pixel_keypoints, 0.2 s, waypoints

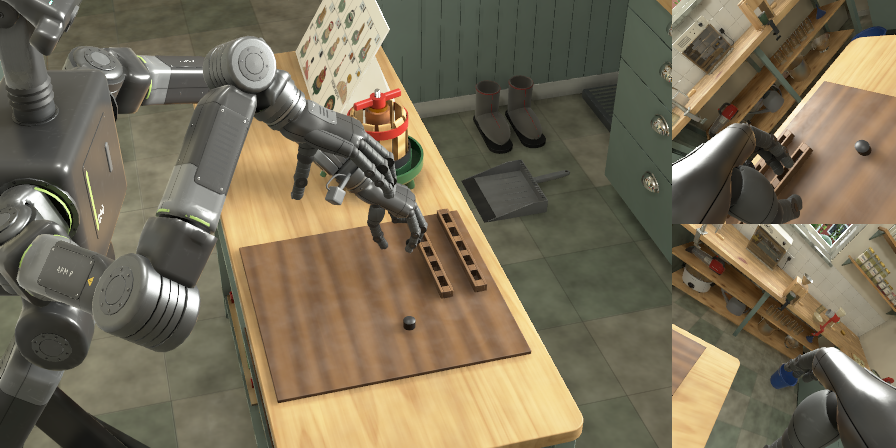R 7 -50 1431, 11 82 57, 99 -12 -2, 96, tips 15 -12 123, 21 106 124, 4 106 125, -13 107 122, -28 104 102. L 109 34 1963, 9 79 61, -99 -1 15, 30, tips 15 -25 124, 24 -70 125, 6 -70 125, -10 -40 66, -21 -39 60. Base. Camera 1357, -4 -79 -62

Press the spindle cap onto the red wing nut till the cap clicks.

R495323500t500500500 L569521477555600476584599480t500500500i500500500m500501500r500500500l500500499 B500499500
